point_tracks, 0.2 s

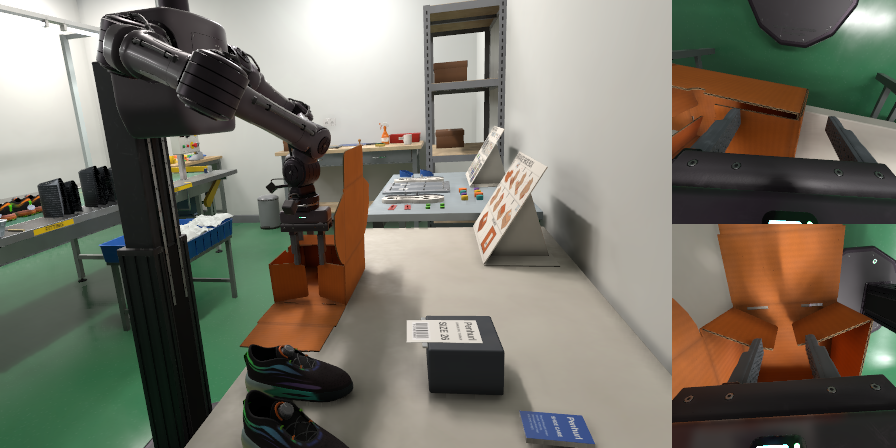R -61 82 1040, 8 97 24, -98 2 21, 49. L -87 32 1257, 9 100 0, 22 -2 98, 100. Base. Camera 1224, -7 -97 -23
0: (304.1, 208.1, 1.011)
1: (323.2, 258.1, 1.032)
2: (294.8, 258.4, 1.047)
10: (300.7, 192.1, 1.257)
11: (310.1, 233.6, 1.315)
12: (298.0, 235.3, 1.198)
base: (0.000, 0.000, 0.000)

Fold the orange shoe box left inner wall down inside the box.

0: (303.8, 210.9, 1.011)
1: (322.8, 261.1, 1.031)
2: (293.9, 261.1, 1.046)
10: (302.4, 194.1, 1.255)
11: (309.8, 235.4, 1.305)
12: (300.2, 237.8, 1.211)
